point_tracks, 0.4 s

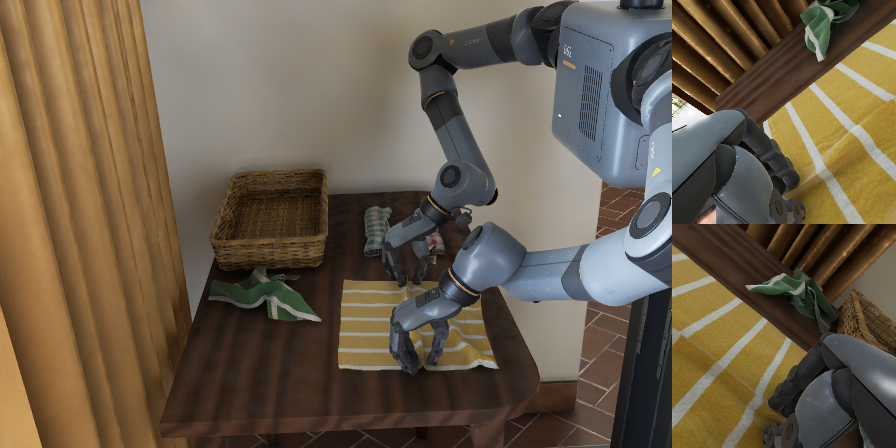R 131 106 1324, 2 92 39, -100 1 4, 12, tips 15 21 123, 24 50 125, 6 50 125, -13 50 121. L 128 212 1083, 4 91 41, 100 -2 -5, 13, tips 16 -21 123, 24 -50 125, 6 -52 124, -13 -53 121. Base. Camera 648, -4 -92 -40
0: (403.2, 221.0, 1.277)
1: (410.4, 277.4, 1.323)
2: (394.0, 277.5, 1.325)
3: (0.015, 0.021, 0.123)
4: (0.024, 0.050, 0.125)
5: (0.006, 0.050, 0.125)
6: (-0.013, 0.050, 0.121)
10: (416.1, 290.0, 1.034)
11: (425.5, 355.4, 1.083)
12: (404.7, 355.5, 1.084)
13: (0.016, -0.021, 0.123)
14: (0.024, -0.050, 0.125)
15: (0.006, -0.052, 0.124)
16: (-0.013, -0.053, 0.121)
base: (0.000, 0.000, 0.000)

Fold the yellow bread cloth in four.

0: (403.1, 223.7, 1.280)
1: (407.2, 279.9, 1.327)
2: (396.9, 280.0, 1.328)
3: (0.019, 0.048, 0.118)
4: (0.022, 0.037, 0.120)
5: (0.006, 0.045, 0.122)
6: (-0.013, 0.048, 0.121)
10: (416.1, 293.9, 1.036)
11: (421.3, 359.1, 1.084)
12: (408.8, 359.2, 1.085)
13: (0.018, -0.042, 0.119)
14: (0.023, -0.041, 0.121)
15: (0.006, -0.047, 0.122)
16: (-0.013, -0.048, 0.121)
